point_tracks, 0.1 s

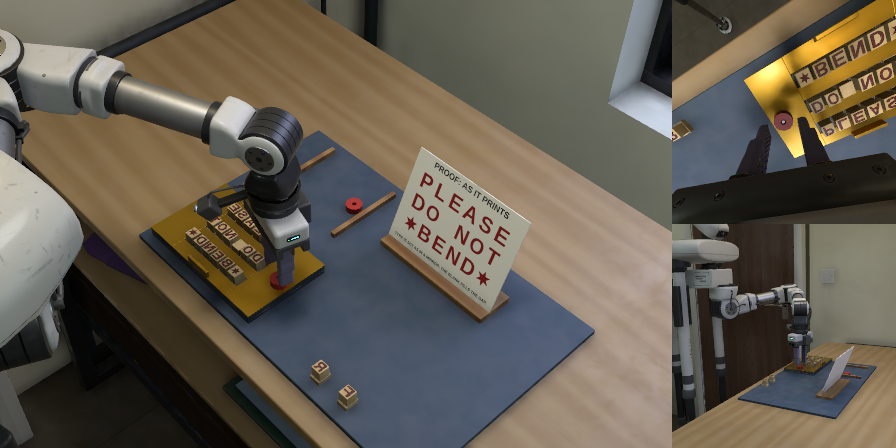R -79 57 1302, 0 70 71, -45 -64 63, 35. Base. Camera 1036, 0 -70 -72
0: (273.6, 201.8, 1.216)
1: (286.2, 277.8, 1.285)
2: (269.7, 251.2, 1.319)
base: (0.000, 0.000, 0.000)

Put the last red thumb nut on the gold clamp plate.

0: (284.3, 188.9, 1.229)
1: (300.4, 263.8, 1.299)
2: (275.6, 239.9, 1.331)
